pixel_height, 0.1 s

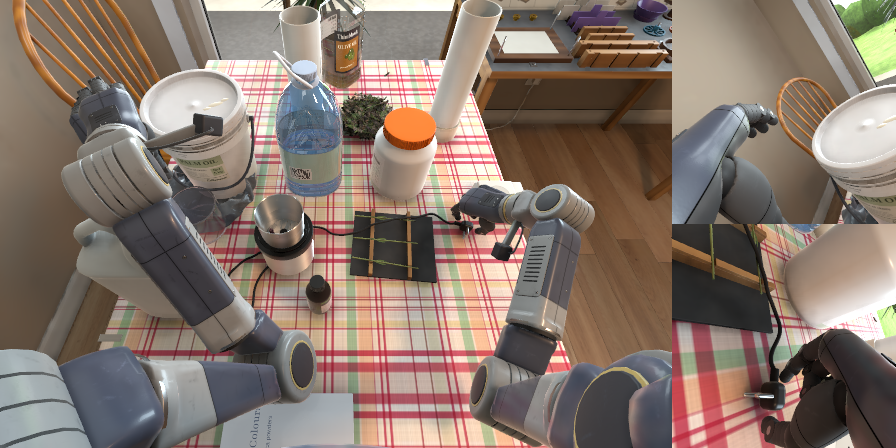R 308 633 405, 17 97 18, -71 0 70, 24, tips 15 20 124, 15 74 125, 6 44 67, -10 42 59, -22 40 53. L -300 348 386, -25 83 49, 49 55 -68, 96, tips 15 23 117, 21 -117 118, 4 -117 119, -12 -118 115, -28 -114 95. Base. Head 0 57. Camera 657, 0 84 54, 100 0 0

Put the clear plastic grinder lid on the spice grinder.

R467222024500500500501t500500500i500501500m500500506r500500504l501500503 Lt500500500i500500500m500500500r500500500l500500500 E499500
